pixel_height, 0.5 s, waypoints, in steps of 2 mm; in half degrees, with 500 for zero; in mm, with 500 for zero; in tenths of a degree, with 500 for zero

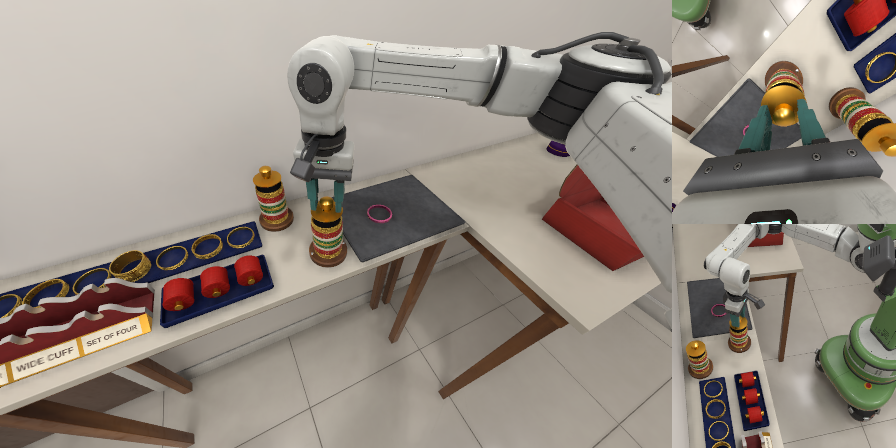R -19 323 373, 0 100 1, -99 0 13, 38. Base. Camera 1380, 0 72 70, 100 0 0

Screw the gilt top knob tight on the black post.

R326201529500523500483 B500500500
